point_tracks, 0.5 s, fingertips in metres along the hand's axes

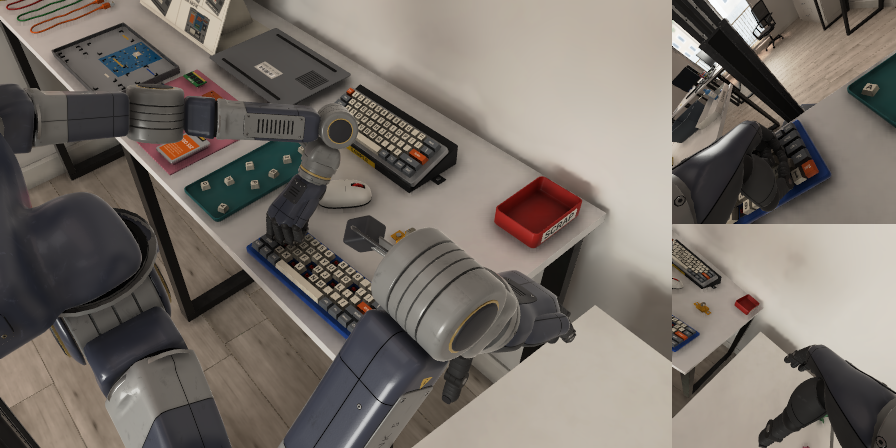R 151 126 644, 5 70 71, 74 -50 45, 96, tips 15 -12 123, 21 106 124, 4 106 125, -13 107 122, -28 104 102. L -83 27 1240, 5 70 71, 74 -50 45, 0, tips 18 -40 105, 20 -51 107, 6 -43 70, -10 -40 63, -21 -39 56. Base. Camera 920, -5 -70 -71
0: (507.6, 272.6, 0.558)
1: (451.2, 389.4, 0.618)
2: (527.3, 318.8, 0.669)
3 thumb: (0.015, -0.012, 0.123)
4 index: (0.021, 0.106, 0.124)
5 middle: (0.004, 0.106, 0.125)
6 ring: (-0.013, 0.107, 0.122)
7 little: (-0.028, 0.104, 0.102)
10: (283.8, 190.0, 1.155)
11: (294.5, 234.6, 1.244)
12: (286.3, 240.1, 1.235)
13 thumb: (0.018, -0.040, 0.105)
14 index: (0.020, -0.051, 0.107)
15 middle: (0.006, -0.043, 0.070)
16 ring: (-0.010, -0.040, 0.063)
17 little: (-0.021, -0.039, 0.056)
base: (0.000, 0.000, 0.000)

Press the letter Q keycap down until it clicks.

0: (508.4, 272.2, 0.559)
1: (451.8, 389.0, 0.618)
2: (527.7, 318.6, 0.670)
10: (284.3, 195.5, 1.164)
11: (295.1, 239.3, 1.254)
12: (286.8, 244.9, 1.244)
13 thumb: (0.018, -0.042, 0.105)
14 index: (0.020, -0.049, 0.107)
15 middle: (0.006, -0.043, 0.069)
16 ring: (-0.010, -0.041, 0.062)
17 little: (-0.021, -0.040, 0.055)
